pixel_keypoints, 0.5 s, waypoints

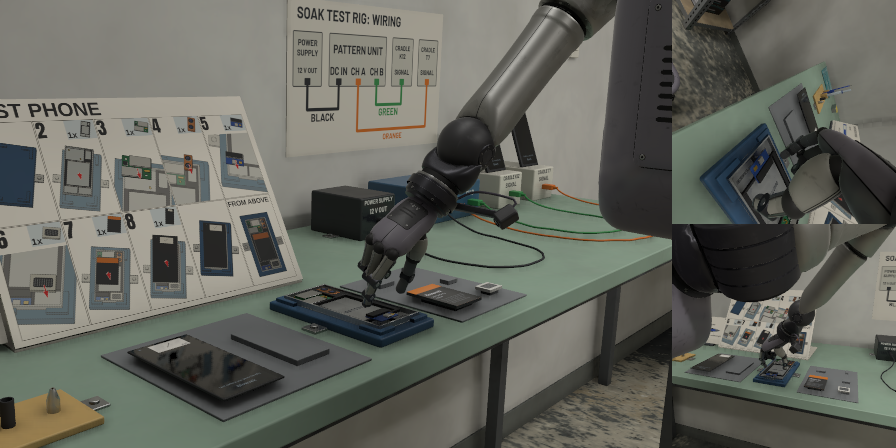R 60 82 894, -23 86 45, -68 19 -71, 34, tips 13 7 105, 13 70 105, 5 36 62, -8 34 55. Base. Camera 310, 2 -98 -21

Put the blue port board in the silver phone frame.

R588469520575583521554600533t500510499i500490499m499500499r499500499 B500500500
